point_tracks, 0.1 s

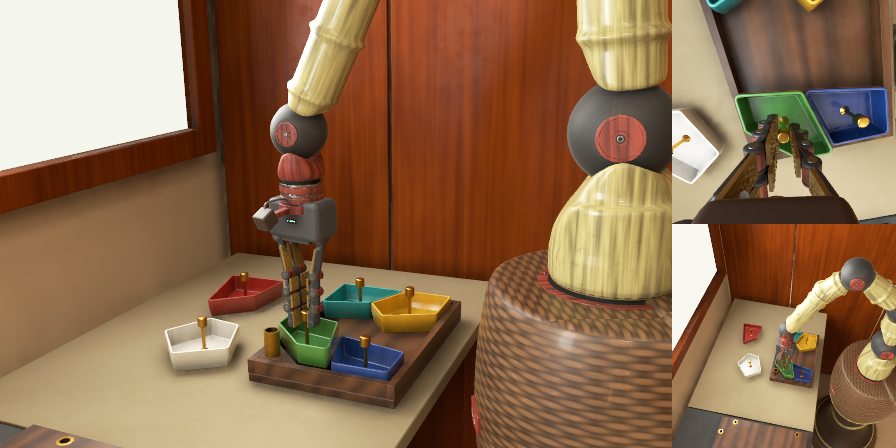R -45 135 1125, 3 97 26, 81 13 -57, 14. Base. Camera 517, -3 -97 -26
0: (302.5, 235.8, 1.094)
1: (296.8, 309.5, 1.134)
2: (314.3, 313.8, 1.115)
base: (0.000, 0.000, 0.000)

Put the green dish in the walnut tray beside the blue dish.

0: (302.9, 246.0, 1.098)
1: (300.5, 319.9, 1.135)
2: (311.0, 322.6, 1.123)
